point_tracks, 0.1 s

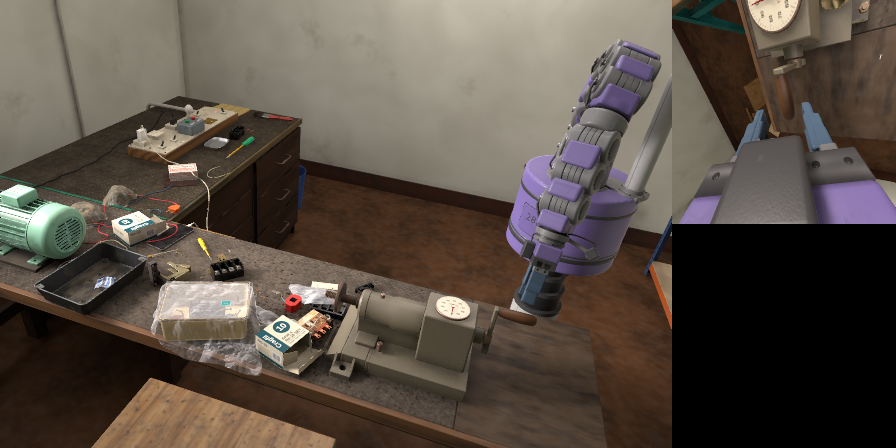R 428 157 1100, -28 93 22, 29 -13 95, 50. Base. Camera 938, 7 -85 -52
0: (547.2, 243.4, 1.074)
1: (528.4, 297.6, 1.067)
2: (525.7, 289.2, 1.133)
base: (0.000, 0.000, 0.000)

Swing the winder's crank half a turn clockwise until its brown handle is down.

0: (544.9, 259.1, 1.082)
1: (526.3, 313.0, 1.074)
2: (523.7, 303.8, 1.141)
